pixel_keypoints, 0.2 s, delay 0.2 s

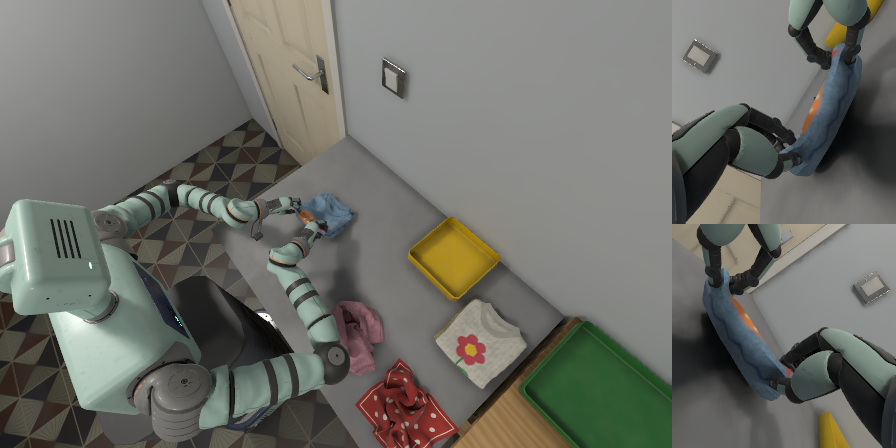R -47 29 1026, 44 13 89, 33 -94 -3, 3, tips 13 35 102, 16 51 105, 3 51 104. L -136 -49 1079, 42 13 90, -79 53 30, 3, tips 15 -33 104, 22 -47 105, 4 -50 105. Base. Camera 983, -11 -47 -88

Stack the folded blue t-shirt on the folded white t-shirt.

R468487464488496467490490467t502520490i500482493m500492496 L440447466461460468464456470t502475488i494517492m499509496 B500500500
